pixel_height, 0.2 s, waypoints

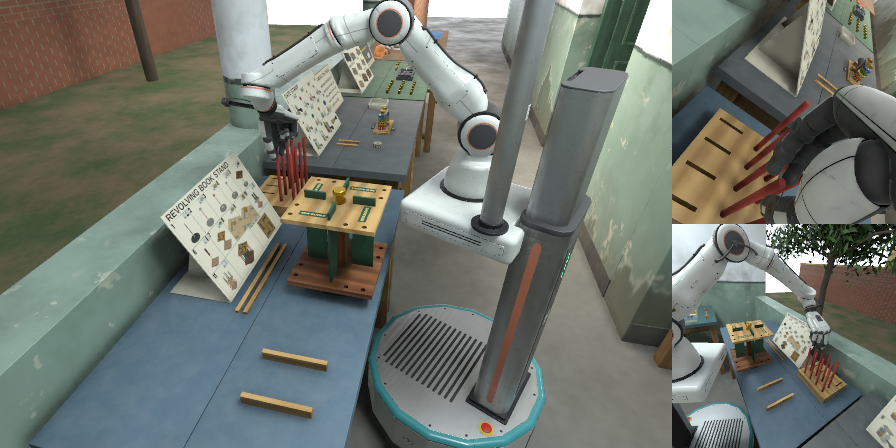R -216 574 1327, 1 100 0, 25 0 97, 21, tips 22 45 177, 34 88 178, 9 87 178, -14 57 94, -30 55 84. Base. Camera 816, -1 55 84, 100 1 0

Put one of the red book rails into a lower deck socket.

R274151242500500500488t499506500i500495500m500495500r500500500l501500499 B500500500
